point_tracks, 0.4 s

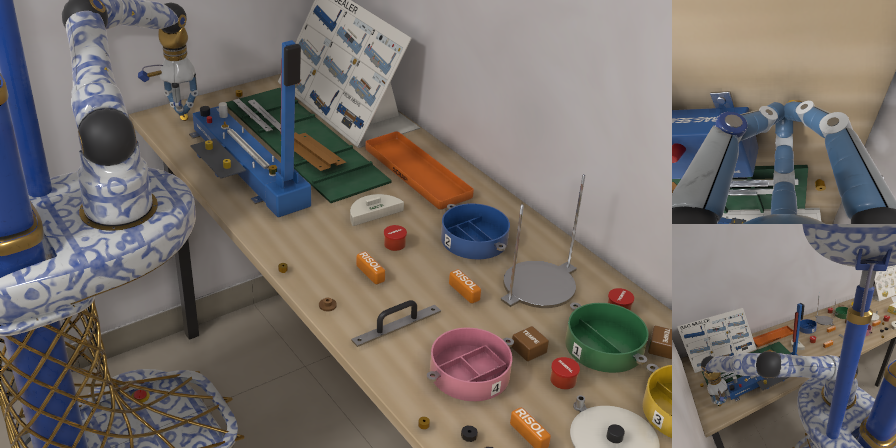R -402 -300 2505, 1 82 57, 4 -57 82, 0, tips 0 -7 147, 7 4 147, -6 4 148. Base. Camera 1245, 0 -82 -58
0: (175.9, 65.7, 2.436)
1: (180.0, 109.6, 2.497)
2: (181.3, 105.9, 2.513)
3: (0.000, -0.007, 0.147)
4: (0.007, 0.004, 0.147)
5: (-0.006, 0.004, 0.148)
base: (0.000, 0.000, 0.000)

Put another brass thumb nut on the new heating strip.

0: (177.7, 67.5, 2.456)
1: (181.7, 111.0, 2.517)
2: (183.1, 107.3, 2.533)
3: (0.000, -0.003, 0.145)
4: (0.001, 0.001, 0.144)
5: (0.000, 0.001, 0.144)
